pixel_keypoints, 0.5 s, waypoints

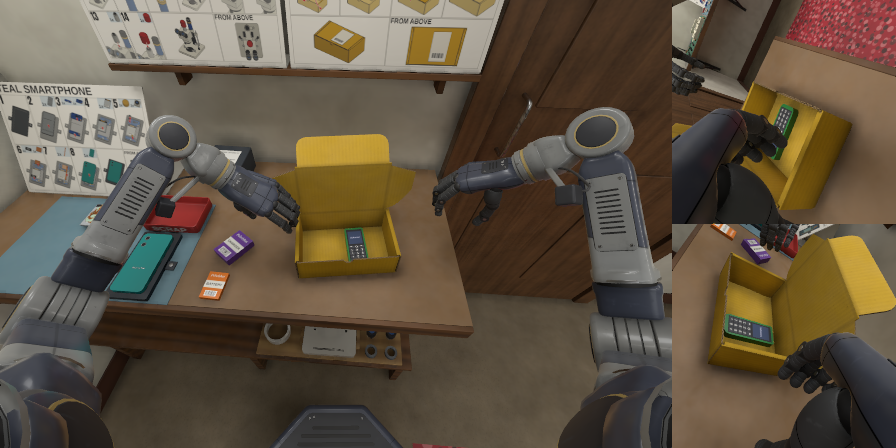R 250 -20 564, -5 62 78, -93 -31 18, 60, tips 15 9 124, 21 84 126, 4 84 125, -13 85 122, -28 87 109. L -143 -7 601, 12 41 91, -92 -28 25, 78, tips 15 0 125, 21 -94 125, 4 -93 125, -12 -94 121, -28 -95 107. Base. Head 0 50. Camera 585, 0 -64 -77

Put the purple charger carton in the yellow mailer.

R648416500638492501602476499t500501500i500500500m500500500r500499500 L350453539375480538400508520t500500500i500500500m500500500r500500500l500500500 B500500500
